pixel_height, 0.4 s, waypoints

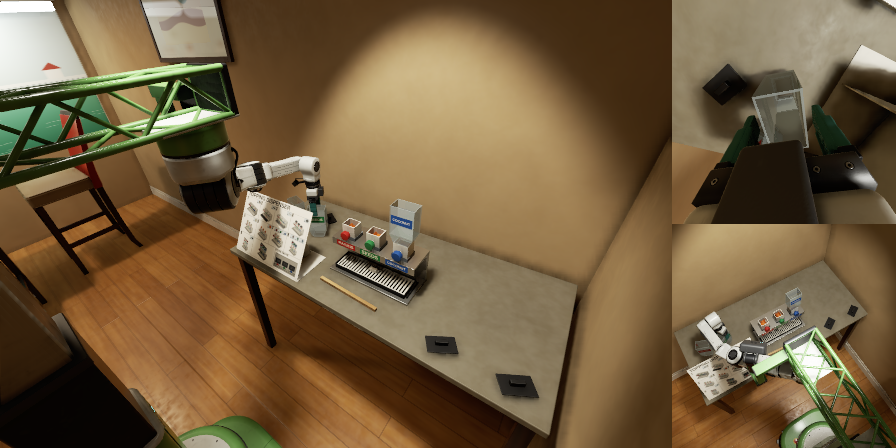R -154 735 1243, 0 100 0, -12 0 -99, 76. Base. Camera 890, -4 55 83, 100 8 0

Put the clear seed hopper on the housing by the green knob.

R315208155500500500471 B500500500
